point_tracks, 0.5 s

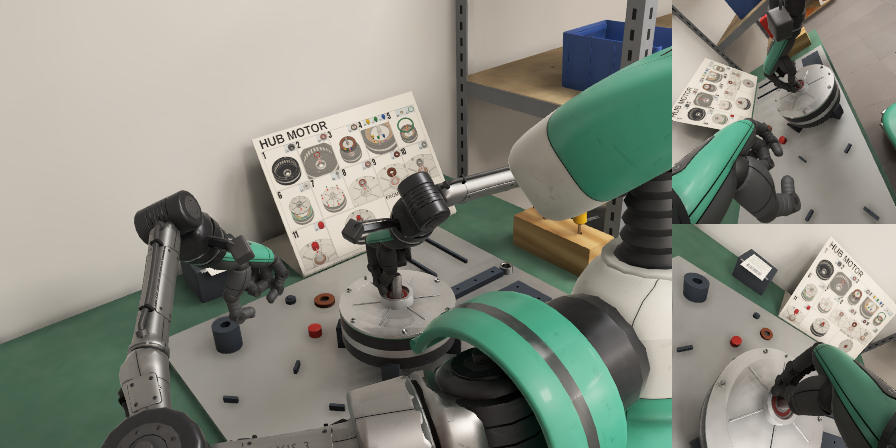R 82 102 1098, 9 88 47, -39 -40 83, 0, tips 16 57 118, 23 46 122, 6 53 123, -10 40 60, -21 39 54. L -108 125 973, 10 88 46, -62 42 -67, 16, tips 17 -25 106, 17 -69 108, 6 -44 74, -10 -40 66, -21 -39 60. Base. Camera 742, -9 -88 -46
0: (381.5, 220.6, 1.042)
1: (388.6, 288.8, 1.090)
2: (383.0, 283.0, 1.107)
3: (0.016, 0.057, 0.118)
4: (0.023, 0.046, 0.122)
5: (0.006, 0.053, 0.123)
6: (-0.010, 0.040, 0.060)
7: (-0.021, 0.039, 0.054)
10: (246.7, 237.0, 0.918)
11: (251.3, 316.3, 0.961)
12: (268.5, 303.7, 0.985)
13: (0.017, -0.025, 0.106)
14: (0.017, -0.069, 0.108)
15: (0.006, -0.044, 0.074)
16: (-0.010, -0.040, 0.066)
17: (-0.021, -0.039, 0.060)
base: (0.000, 0.000, 0.000)

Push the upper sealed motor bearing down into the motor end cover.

0: (383.2, 215.4, 1.037)
1: (390.4, 284.2, 1.085)
2: (384.8, 278.4, 1.102)
3: (0.016, 0.045, 0.121)
4: (0.024, 0.053, 0.124)
5: (0.006, 0.056, 0.123)
6: (-0.010, 0.040, 0.061)
7: (-0.021, 0.040, 0.055)
10: (247.1, 236.7, 0.917)
11: (251.7, 316.1, 0.961)
12: (268.8, 303.5, 0.985)
